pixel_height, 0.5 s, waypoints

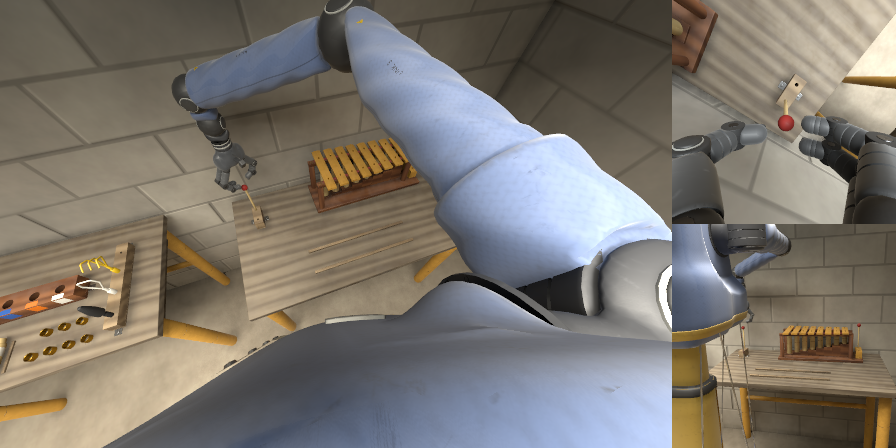R -374 680 611, 0 100 1, -64 1 -77, 38, tips 0 -31 158, 15 29 160, -15 30 160. Base. Head -16 58. Camera 924, 0 85 52, 100 0 0

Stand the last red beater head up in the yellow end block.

R244185216499500500497t500503499i500499500m500498499 B500500500
